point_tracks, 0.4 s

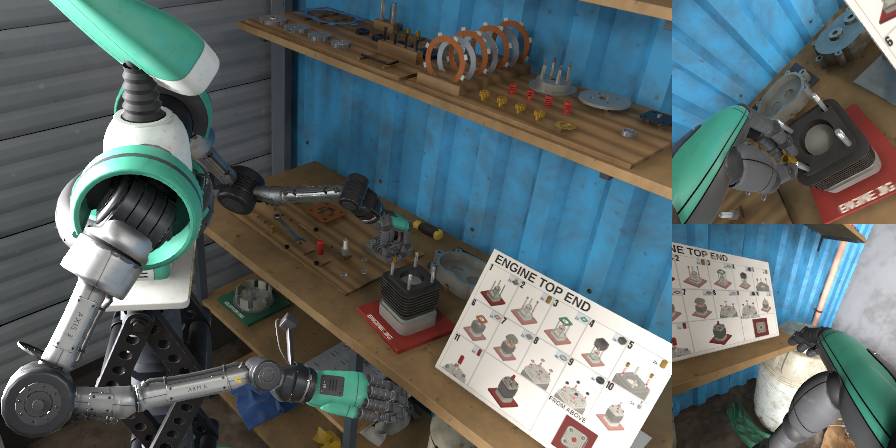R 58 318 1160, 43 53 73, 90 -16 -41, 96, tips 15 -21 118, 21 115 119, 4 116 120, -12 116 116, -28 111 97. L 134 76 1518, -1 84 54, -87 26 -43, 3, tips 15 -38 125, 24 -57 125, 6 -55 126, -10 -42 59, -21 -40 53. Base. Camera 1038, 5 -85 -52
0: (338.9, 375.9, 1.072)
1: (338.2, 401.2, 1.184)
2: (397.5, 398.4, 1.136)
3: (0.015, -0.021, 0.118)
4: (0.021, 0.115, 0.119)
5: (0.004, 0.116, 0.120)
6: (-0.012, 0.116, 0.116)
7: (-0.028, 0.111, 0.097)
10: (395.2, 211.8, 1.454)
11: (388.0, 256.7, 1.514)
12: (396.0, 253.9, 1.523)
13: (0.015, -0.038, 0.125)
14: (0.024, -0.057, 0.125)
15: (0.006, -0.055, 0.126)
16: (-0.010, -0.042, 0.059)
17: (-0.021, -0.040, 0.053)
base: (0.000, 0.000, 0.000)

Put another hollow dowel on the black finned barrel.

0: (338.9, 375.9, 1.072)
1: (338.3, 401.2, 1.184)
2: (397.4, 398.3, 1.136)
6: (-0.012, 0.115, 0.117)
7: (-0.028, 0.113, 0.096)
10: (394.7, 217.8, 1.462)
11: (388.0, 262.0, 1.523)
12: (395.0, 259.6, 1.531)
13: (0.014, -0.045, 0.123)
14: (0.024, -0.054, 0.124)
15: (0.006, -0.051, 0.125)
16: (-0.011, -0.042, 0.059)
